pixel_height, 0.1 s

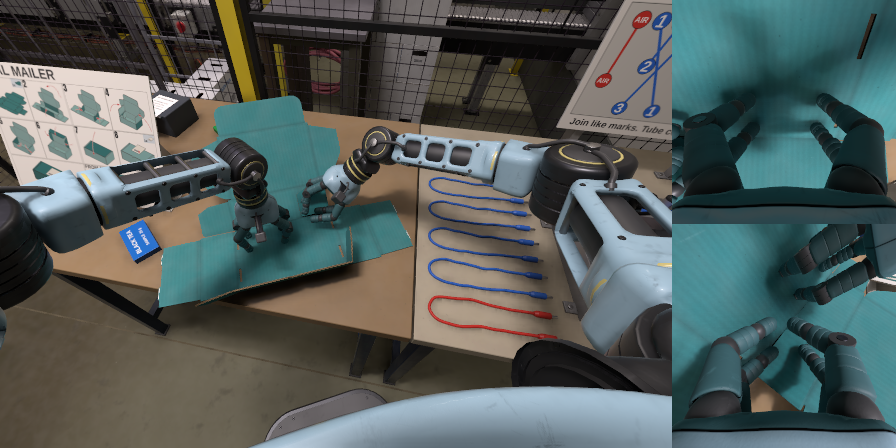R -55 528 423, -67 73 -12, -71 -60 37, 9, tips 19 -15 131, 19 11 130, -19 25 134, -19 -14 131. L -158 550 362, 0 100 0, -96 0 -28, 62, tips 19 41 131, 19 -37 130, -19 -37 130, -19 39 131. Base. Camera 567, 0 81 59, 100 0 0

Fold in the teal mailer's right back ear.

R324209043508492502503t500500500i500502501m500503499r500501500 L266239002500500500505t500500500i500495501m500495500r500502500 B500500500
